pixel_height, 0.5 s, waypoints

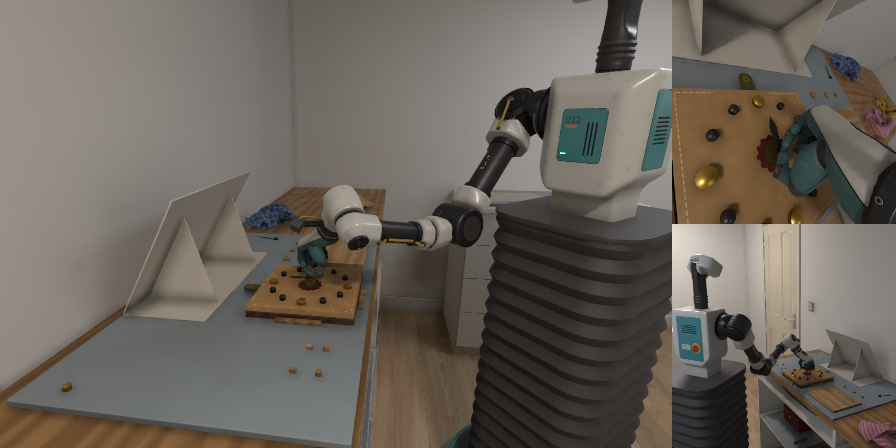R -59 374 820, 0 100 0, -59 0 80, 0, tips 18 36 105, 19 55 107, 6 43 73, -10 40 65, -21 40 59. Base. Camera 434, 0 28 96, 100 0 0

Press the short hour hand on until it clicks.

R311277058500500500501t501505499i501497498m500500499r500500499l500500498 B500500500
